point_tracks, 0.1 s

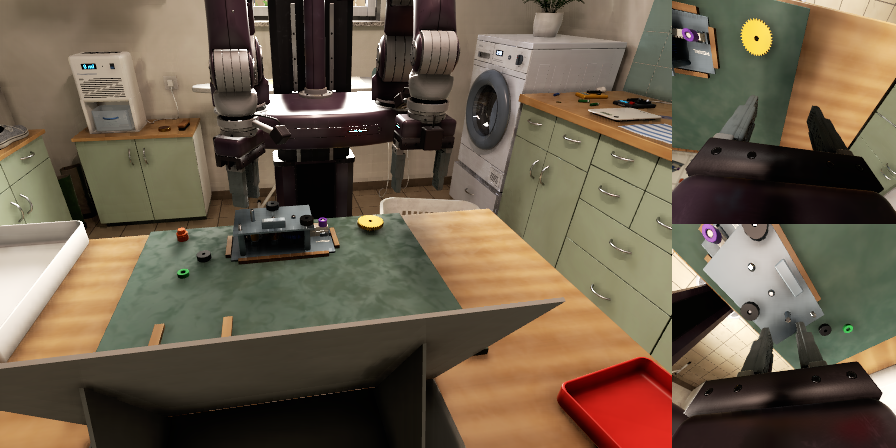R -171 -54 753, -1 87 49, -29 47 -84, 34. L 152 -77 740, -2 87 49, 99 -6 15, 70. Base. Camera 444, 1 -87 -49
0: (238.5, 132.8, 0.694)
1: (251.8, 189.2, 0.776)
2: (238.2, 200.8, 0.730)
10: (424.9, 117.5, 0.680)
11: (439.1, 180.7, 0.747)
12: (393.0, 182.9, 0.733)
base: (0.000, 0.000, 0.000)

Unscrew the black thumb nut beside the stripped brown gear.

0: (256.2, 129.0, 0.714)
1: (272.4, 185.3, 0.792)
2: (251.4, 194.3, 0.755)
10: (424.9, 117.5, 0.681)
11: (439.1, 180.7, 0.747)
12: (393.0, 182.9, 0.733)
